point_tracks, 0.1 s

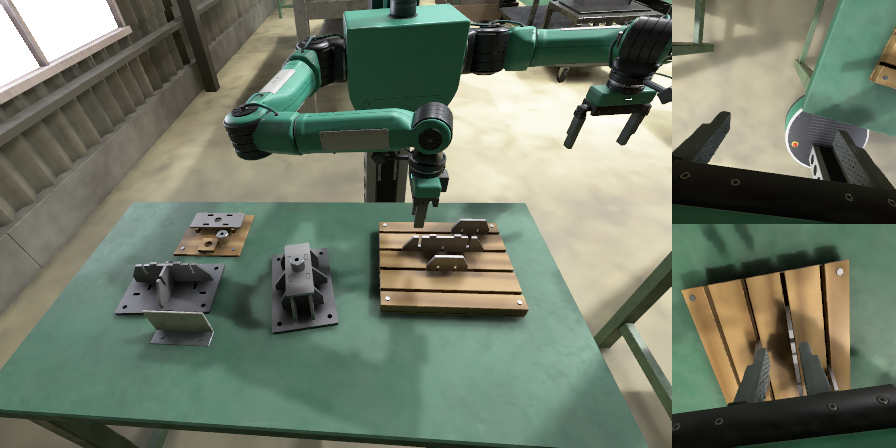R 179 -17 746, 5 73 68, 7 -69 73, 32. L 590 -189 776, 6 72 69, -100 6 2, 110. Base. Camera 1476, -6 -73 -68
0: (424.2, 169.1, 0.664)
1: (418.3, 223.3, 0.727)
2: (415.7, 207.4, 0.765)
10: (622.8, 86.8, 0.694)
11: (566.3, 141.5, 0.778)
12: (624.3, 137.7, 0.775)
base: (0.000, 0.000, 0.000)

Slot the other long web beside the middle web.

0: (447.2, 168.7, 0.667)
1: (439.6, 222.8, 0.730)
2: (436.1, 207.0, 0.768)
10: (622.7, 86.8, 0.694)
11: (566.2, 141.5, 0.778)
12: (624.2, 137.7, 0.775)
